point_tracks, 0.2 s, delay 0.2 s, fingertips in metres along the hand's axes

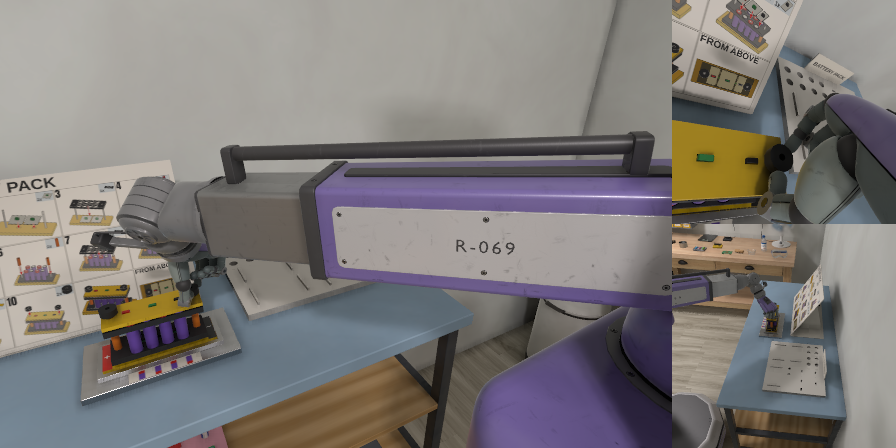R -236 119 680, -1 91 42, 4 -41 91, 6, tips 18 28 105, 18 66 105, 7 33 70, -8 28 65, -17 31 57. Base. Camera 1317, 0 -91 -42
0: (185.2, 229.1, 0.630)
1: (192.5, 297.8, 0.668)
2: (198.2, 288.8, 0.692)
3 thumb: (0.018, 0.028, 0.105)
4 index: (0.018, 0.066, 0.105)
5 middle: (0.007, 0.033, 0.070)
6 ring: (-0.008, 0.028, 0.065)
7 little: (-0.017, 0.031, 0.057)
base: (0.000, 0.000, 0.000)

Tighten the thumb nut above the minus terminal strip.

0: (184.5, 229.1, 0.630)
1: (191.4, 299.3, 0.664)
2: (198.1, 287.4, 0.696)
3 thumb: (0.017, 0.024, 0.104)
4 index: (0.017, 0.072, 0.105)
5 middle: (0.006, 0.035, 0.082)
6 ring: (-0.009, 0.030, 0.074)
7 little: (-0.017, 0.032, 0.066)
